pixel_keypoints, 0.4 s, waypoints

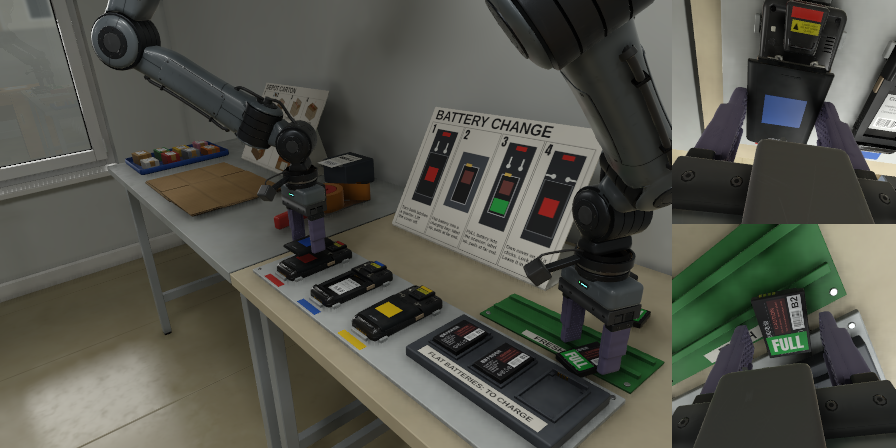R 356 173 694, 8 91 40, 25 37 -90, 64. L -58 33 1025, 8 91 40, 57 28 -77, 66. Base. Camera 489, -8 -92 -40

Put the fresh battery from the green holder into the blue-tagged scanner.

R761579504729664504772718504 L465441500482531504462514496 B500500500
